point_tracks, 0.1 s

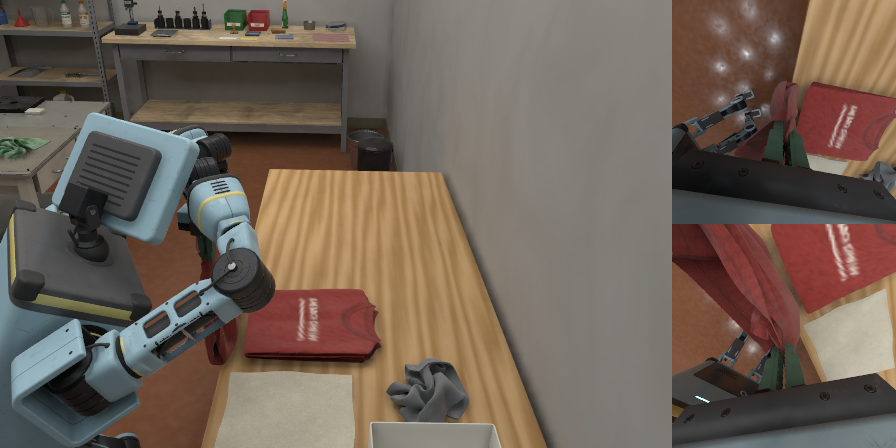R -302 74 1351, -3 87 49, 97 13 -18, 6. L -311 -5 1532, -2 87 50, 100 4 -2, 5. Base. Camera 1041, 2 -87 -49
0: (202.7, 209.5, 1.292)
1: (202.0, 253.6, 1.353)
2: (212.2, 255.2, 1.349)
10: (214.9, 180.6, 1.472)
11: (223.4, 221.5, 1.531)
12: (214.0, 221.1, 1.532)
base: (0.000, 0.000, 0.000)

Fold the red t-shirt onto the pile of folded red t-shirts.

0: (203.1, 213.4, 1.299)
1: (202.7, 257.0, 1.361)
2: (212.3, 258.5, 1.356)
10: (214.6, 182.9, 1.479)
11: (222.0, 223.5, 1.538)
12: (214.6, 223.2, 1.538)
